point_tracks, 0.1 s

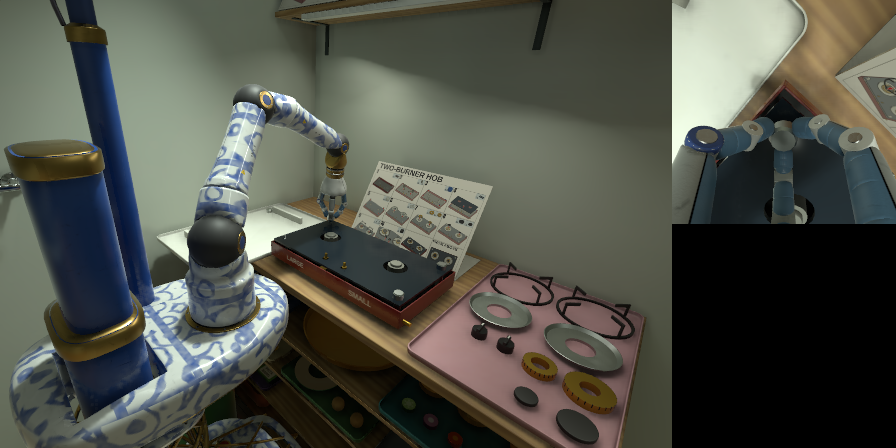R -16 -30 1188, -8 87 49, 84 33 -44, 20, tips 0 -18 146, 15 8 146, -16 9 146. Base. Camera 527, 4 -92 -38
0: (333.1, 182.8, 1.129)
1: (325.6, 212.7, 1.197)
2: (335.1, 216.4, 1.179)
3: (0.000, -0.018, 0.146)
4: (0.015, 0.008, 0.146)
5: (-0.016, 0.009, 0.146)
base: (0.000, 0.000, 0.000)

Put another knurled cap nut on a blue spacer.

0: (333.2, 183.5, 1.129)
1: (327.4, 214.1, 1.194)
2: (333.4, 216.4, 1.183)
3: (0.000, -0.010, 0.142)
4: (0.006, 0.004, 0.142)
5: (-0.005, 0.002, 0.140)
